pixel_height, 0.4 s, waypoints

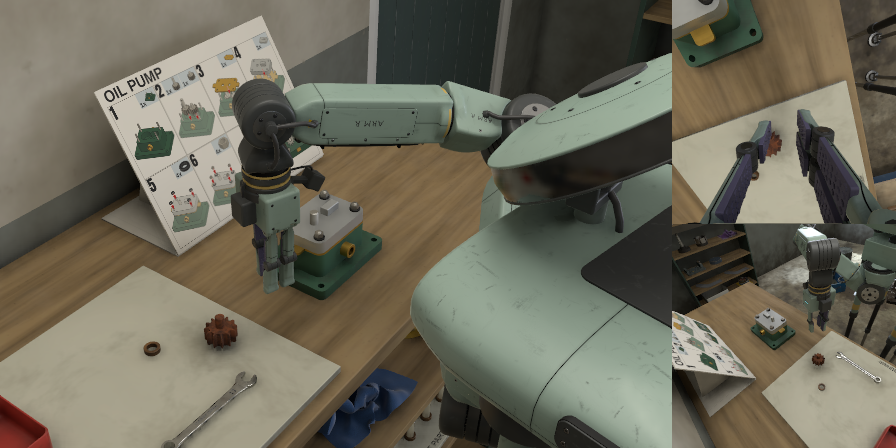R -85 714 908, 0 100 0, 57 0 -82, 28. Base. Camera 848, 1 57 82, 100 -1 0

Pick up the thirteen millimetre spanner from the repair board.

R226329122499474500500 B500500500
